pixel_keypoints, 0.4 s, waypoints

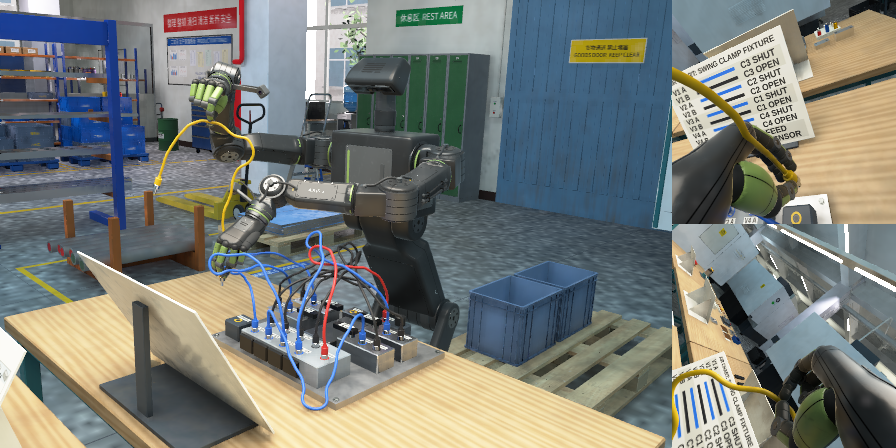R -282 -222 1347, -19 90 -39, 14 -37 -92, 0, tips 18 36 107, 19 51 108, 7 45 63, -10 43 56, -22 42 51. L -260 109 1432, -27 93 26, 46 -11 88, 5, tips 15 -36 123, 24 -59 125, 6 -55 124, -10 -42 56, -22 -41 51. Base. Camera 612, 3 -97 -23

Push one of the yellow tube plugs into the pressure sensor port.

R396312504383383506382374502t501507496i501493496m500500501r500500500l500500500 L410527504400596502396599506t501486495i499509497m500505498r500501501l501502501 B500500500
